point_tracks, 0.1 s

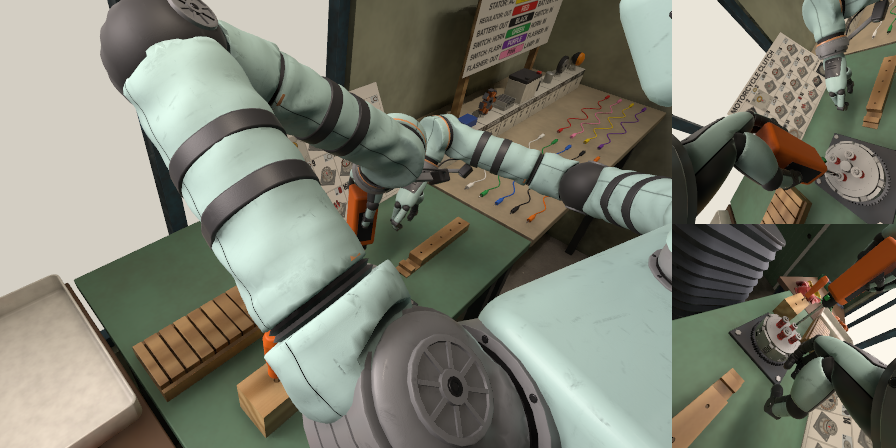R 146 2 924, -6 76 65, -65 46 -60, 15, tips 14 20 91, 14 59 92, 5 36 62. L 45 -20 718, -5 76 65, 32 63 -71, 36, tips 7 -14 104, 22 -63 105, 7 -64 105. Base. Camera 709, 6 -76 -65
0: (412.7, 177.7, 0.846)
1: (407.4, 220.1, 0.934)
2: (398.3, 227.8, 0.913)
3: (0.014, 0.020, 0.091)
4: (0.014, 0.059, 0.092)
5: (0.005, 0.036, 0.062)
10: (369.0, 148.4, 0.640)
11: (368.2, 221.4, 0.698)
12: (356.1, 201.0, 0.738)
13: (0.007, -0.014, 0.104)
14: (0.022, -0.063, 0.105)
15: (0.007, -0.064, 0.105)
base: (0.000, 0.000, 0.000)

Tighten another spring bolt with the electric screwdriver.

0: (412.9, 177.8, 0.846)
1: (407.6, 220.2, 0.934)
2: (398.4, 227.9, 0.913)
3: (0.014, 0.020, 0.090)
10: (369.5, 145.9, 0.637)
11: (367.6, 216.6, 0.700)
12: (357.4, 201.8, 0.729)
13: (0.005, -0.037, 0.098)
14: (0.021, -0.051, 0.103)
15: (0.006, -0.050, 0.101)
